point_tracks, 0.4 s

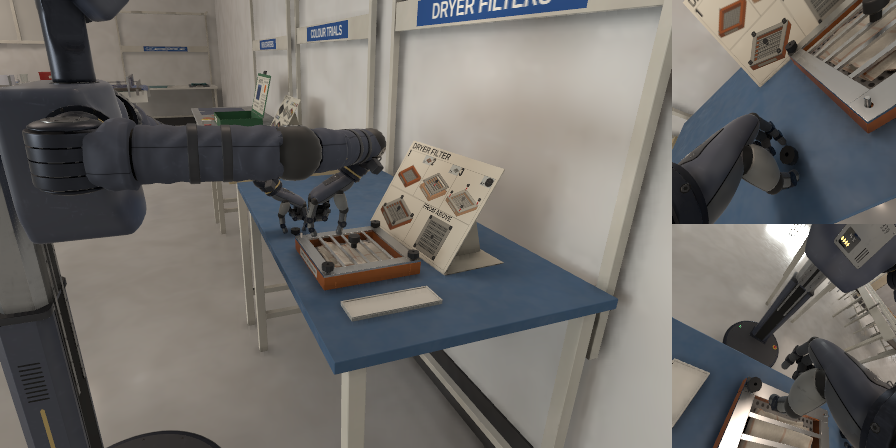R -22 15 1041, 0 93 36, -97 8 -22, 27, tips 14 17 124, 15 76 125, 6 43 74, -10 41 65, -22 39 60. L -129 13 1392, 0 93 36, -94 12 -31, 28, tips 15 -18 125, 15 -77 125, 6 -44 74, -10 -41 66, -22 -39 59. Base. Camera 1388, 0 -93 -36
0: (325.3, 179.8, 0.998)
1: (335.4, 228.7, 1.046)
2: (315.5, 230.3, 1.036)
3: (0.014, 0.017, 0.124)
4: (0.015, 0.076, 0.125)
5: (0.006, 0.043, 0.074)
6: (-0.010, 0.041, 0.065)
7: (-0.022, 0.039, 0.060)
10: (292.4, 190.4, 1.349)
11: (286.4, 228.1, 1.385)
12: (301.2, 226.3, 1.399)
13: (0.015, -0.018, 0.125)
14: (0.015, -0.077, 0.125)
15: (0.006, -0.044, 0.074)
16: (-0.010, -0.041, 0.066)
17: (-0.022, -0.039, 0.059)
base: (0.000, 0.000, 0.000)

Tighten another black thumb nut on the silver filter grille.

7: (-0.021, 0.039, 0.060)
10: (292.6, 191.0, 1.350)
11: (288.2, 228.6, 1.387)
12: (299.8, 227.1, 1.398)
13: (0.015, -0.024, 0.125)
14: (0.015, -0.072, 0.125)
17: (-0.021, -0.039, 0.059)
